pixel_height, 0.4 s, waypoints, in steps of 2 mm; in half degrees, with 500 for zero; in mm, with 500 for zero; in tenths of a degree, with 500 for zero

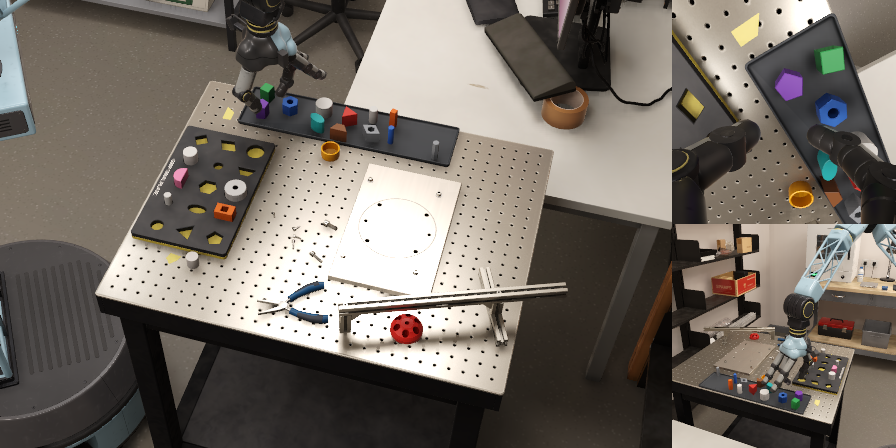R -124 1418 1535, 2 100 2, 74 -3 67, 41, tips 0 -33 176, 30 121 160, 0 31 178, -30 116 164. Base. Camera 2383, 1 76 64, 100 -1 0

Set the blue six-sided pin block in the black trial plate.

R288086476501470500499t500500500i500502498m500499500r500505495 B500500500
